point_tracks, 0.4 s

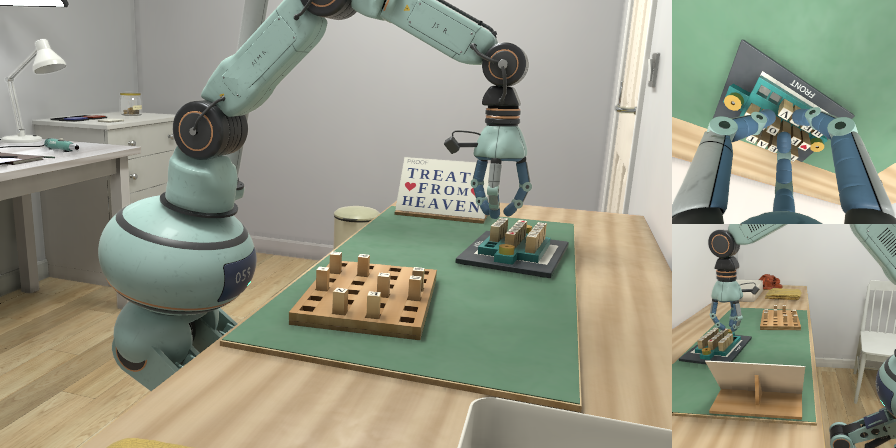R 290 -28 1168, -1 98 21, 41 -19 89, 24, tips 0 -20 146, 17 10 147, -17 10 146. Base. Camera 345, 3 -97 -24
0: (500.2, 140.7, 1.143)
1: (493.9, 209.7, 1.148)
2: (498.4, 205.7, 1.187)
3: (0.000, -0.020, 0.146)
4: (0.017, 0.010, 0.147)
5: (-0.017, 0.010, 0.146)
base: (0.000, 0.000, 0.000)

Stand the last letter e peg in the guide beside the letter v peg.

0: (487.8, 135.0, 1.087)
1: (478.2, 207.3, 1.095)
2: (488.3, 203.4, 1.131)
3: (0.000, -0.020, 0.147)
